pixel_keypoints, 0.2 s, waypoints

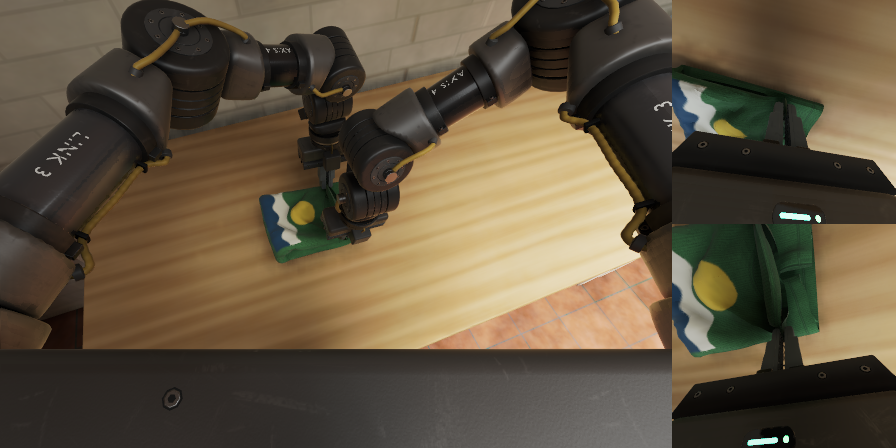R 20 18 664, -13 31 94, 95 -24 22, 4. L -23 -97 730, -3 59 80, 95 -24 22, 5. Base. Head 0 60. Camera 621, 0 -50 -87

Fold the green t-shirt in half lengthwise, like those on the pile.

R510481501497513502505509500 L479374499484435498476439500 B500500481 E499500
